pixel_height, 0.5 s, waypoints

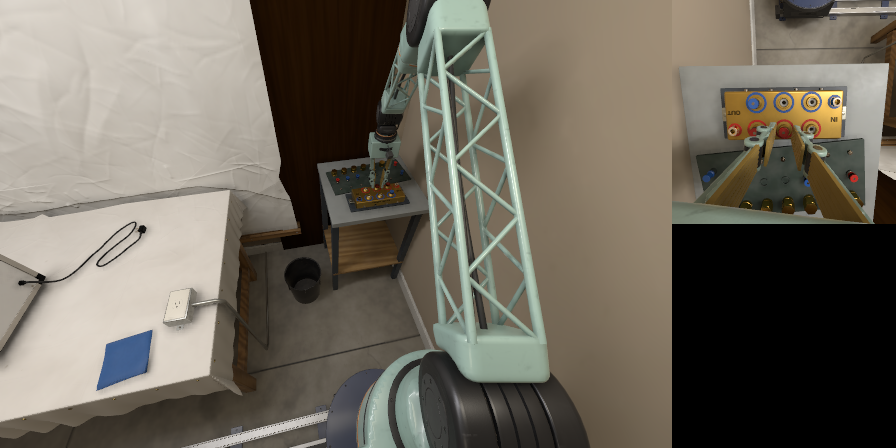R 201 771 907, 0 100 0, -100 0 -5, 31. Camera 859, 0 77 64, 100 0 0

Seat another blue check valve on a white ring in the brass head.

R368172101500500500500
